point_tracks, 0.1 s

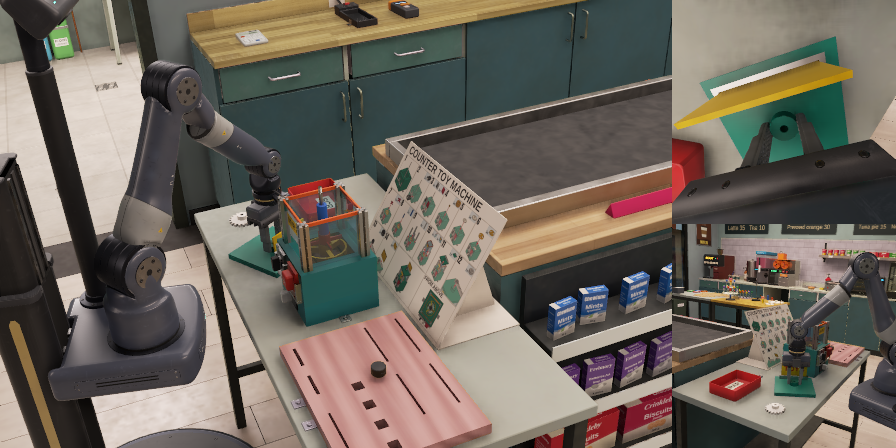R -154 47 1943, 8 87 49, -63 43 -65, 35. Base. Camera 1805, -7 -87 -50
0: (266.9, 199.3, 1.884)
1: (280.2, 237.1, 1.961)
2: (265.0, 247.0, 1.925)
base: (0.000, 0.000, 0.000)

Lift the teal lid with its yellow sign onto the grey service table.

0: (267.0, 199.5, 1.884)
1: (282.6, 235.9, 1.967)
2: (262.7, 248.8, 1.920)
